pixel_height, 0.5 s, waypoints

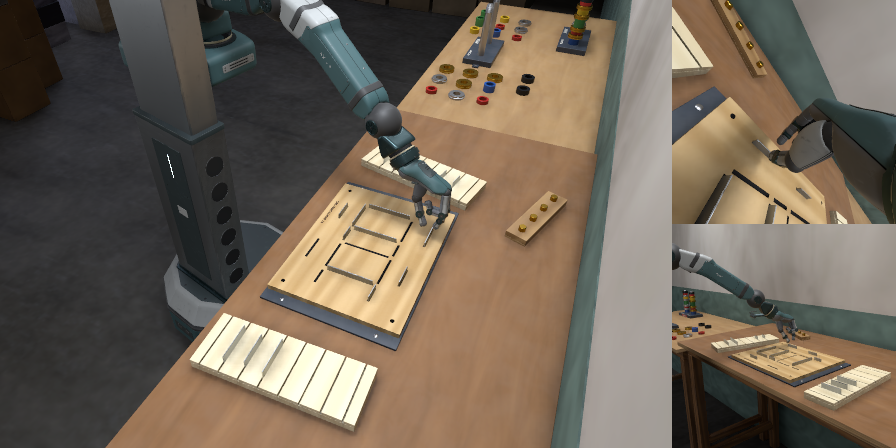R 201 711 805, -1 95 -30, 86 -15 -49, 5, tips 15 33 124, 16 61 125, 7 44 73. Base. Camera 769, 0 66 75, 100 0 0

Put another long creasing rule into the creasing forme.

R406164081505482505499t500501500i500500500m500500500 B500500500
